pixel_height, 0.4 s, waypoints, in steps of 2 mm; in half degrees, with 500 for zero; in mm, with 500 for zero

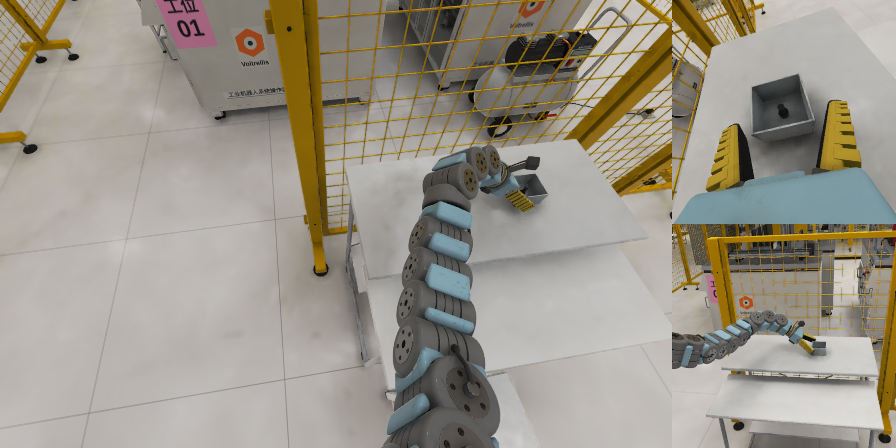R 501 650 466, 80 59 12, 15 -1 -99, 92. Camera 1428, 0 88 48, 100 0 0

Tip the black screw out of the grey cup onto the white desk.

R519189387501498500500
